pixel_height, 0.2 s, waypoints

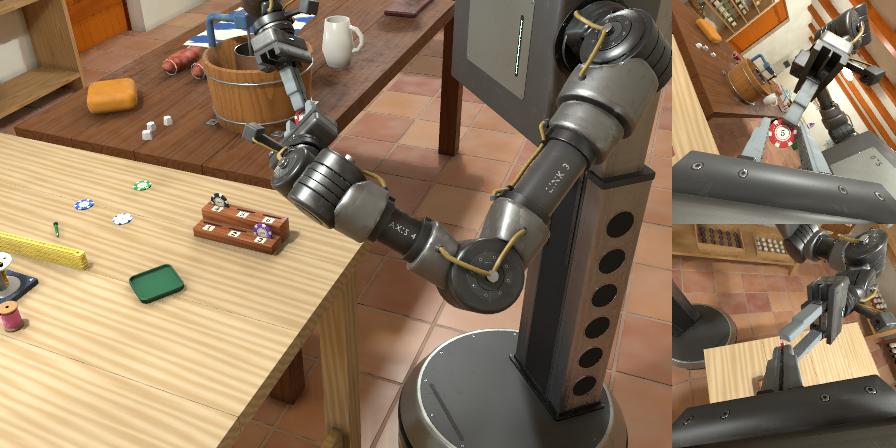R -78 488 1101, 30 74 -60, -43 -46 -78, 2. L -76 502 1073, -6 -1 100, 70 -71 4, 38. Camera 776, -2 55 83, 100 4 0

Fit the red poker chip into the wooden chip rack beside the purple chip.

R299102289500501499498 L301117275500500500518
